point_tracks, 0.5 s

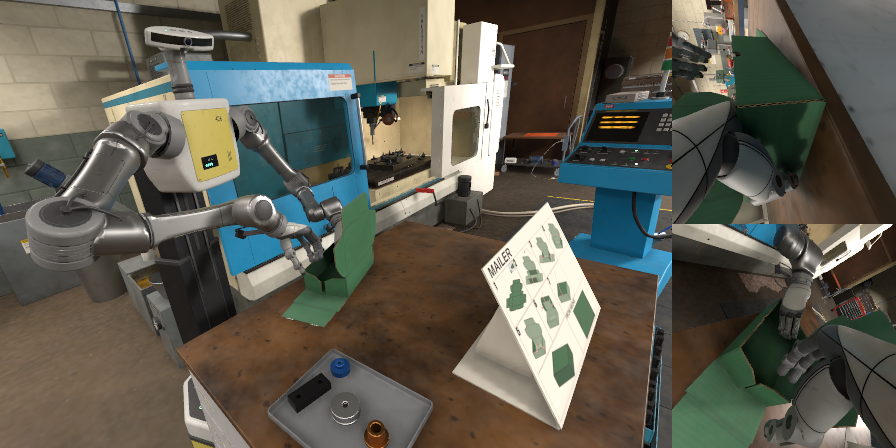R -81 112 891, 40 89 22, 40 -39 83, 55, tips 13 15 134, 25 86 135, 6 86 135, -11 86 131. L 88 118 1148, 76 64 -8, 40 -37 84, 5, tips 17 -41 134, 24 -61 134, 7 -62 135, -11 -62 131. Base. Camera 1404, -9 -93 -36
0: (288.0, 225.0, 0.864)
1: (299.9, 269.3, 0.860)
2: (312.6, 256.3, 0.922)
3: (0.013, 0.015, 0.134)
4: (0.025, 0.086, 0.135)
5: (0.006, 0.086, 0.135)
6: (-0.011, 0.086, 0.131)
10: (334.1, 234.2, 1.158)
11: (360.3, 253.9, 1.159)
12: (358.0, 257.0, 1.138)
13: (0.017, -0.041, 0.134)
14: (0.024, -0.061, 0.134)
15: (0.007, -0.062, 0.135)
16: (-0.011, -0.062, 0.131)
base: (0.000, 0.000, 0.000)

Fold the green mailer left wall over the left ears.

0: (272.8, 245.0, 0.782)
1: (291.4, 288.8, 0.811)
2: (302.3, 268.0, 0.865)
10: (333.8, 237.3, 1.166)
11: (360.6, 256.0, 1.161)
12: (358.8, 258.6, 1.144)
13: (0.018, -0.057, 0.127)
14: (0.024, -0.056, 0.132)
15: (0.006, -0.057, 0.133)
16: (-0.011, -0.060, 0.130)
